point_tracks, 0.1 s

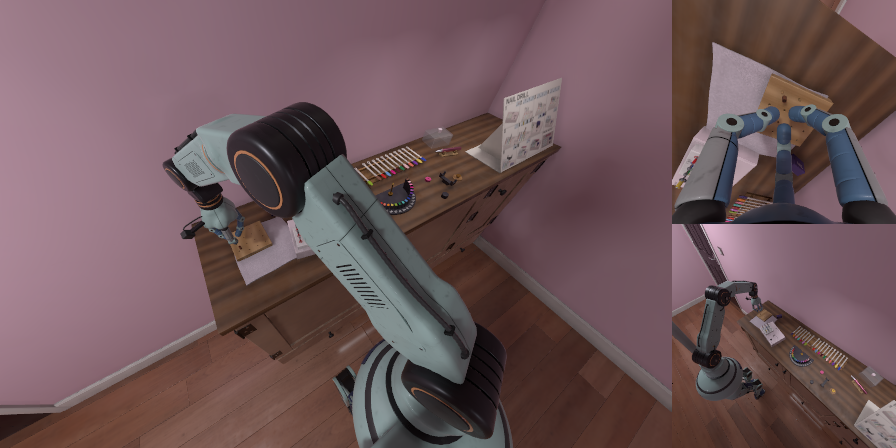R -311 38 680, 1 62 78, -46 -69 55, 13, tips 0 -15 147, 13 7 147, -13 7 146. Base. Head -31 52. Camera 645, 0 -62 -78
0: (215.7, 209.0, 0.586)
1: (233.6, 239.5, 0.671)
2: (231.3, 231.6, 0.689)
3: (0.000, -0.015, 0.147)
4: (0.013, 0.007, 0.147)
5: (-0.013, 0.007, 0.146)
base: (0.000, 0.000, 0.000)
head: (-0.548, 0.899)

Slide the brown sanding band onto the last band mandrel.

0: (218.4, 213.6, 0.600)
1: (235.4, 242.9, 0.685)
2: (233.0, 235.0, 0.703)
